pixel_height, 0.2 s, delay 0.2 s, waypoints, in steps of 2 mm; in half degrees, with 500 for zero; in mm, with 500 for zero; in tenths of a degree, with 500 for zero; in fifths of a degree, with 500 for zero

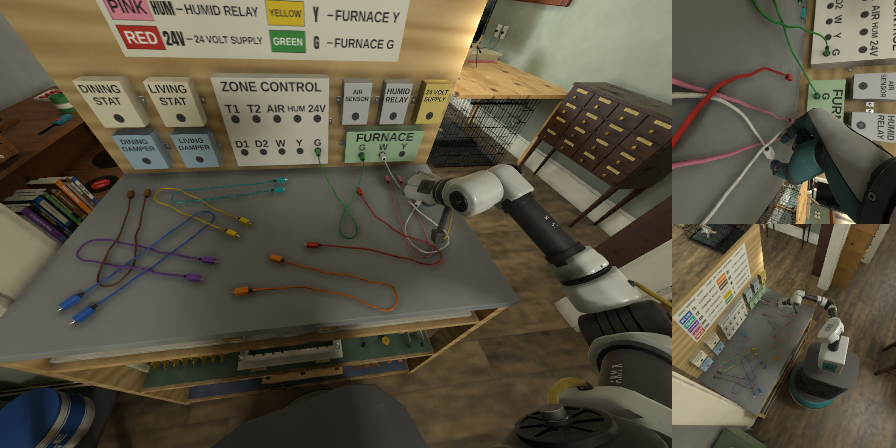R 259 430 503, 38 73 57, -83 0 56, 17, tips 15 24 124, 15 70 125, 6 43 74, -10 40 66, -22 39 60. Base. Head -17 39. Camera 1317, 3 74 68, 100 -4 0

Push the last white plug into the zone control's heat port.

R418201433500500500501t500499500i500500500m500500500r500500499l500500500 E499500
